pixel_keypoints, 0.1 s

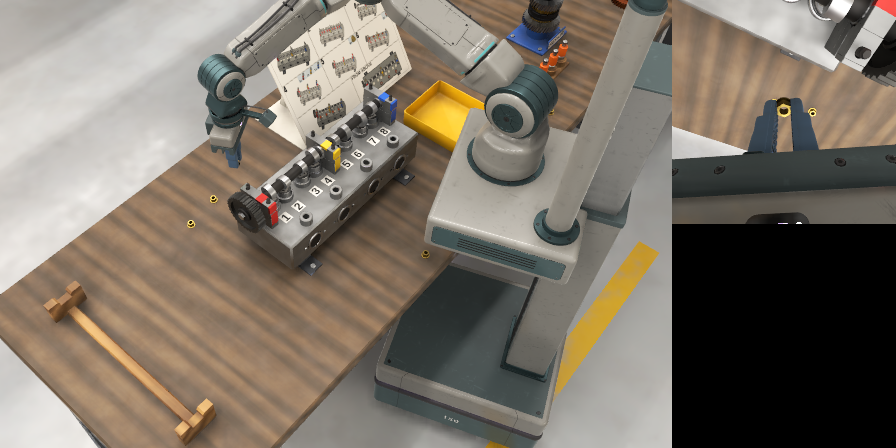R -214 -138 1508, 0 60 80, -20 78 -59, 12. Base. Camera 1312, 0 -61 -80

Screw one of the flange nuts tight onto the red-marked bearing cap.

R397347465405402466404416468 B500500500
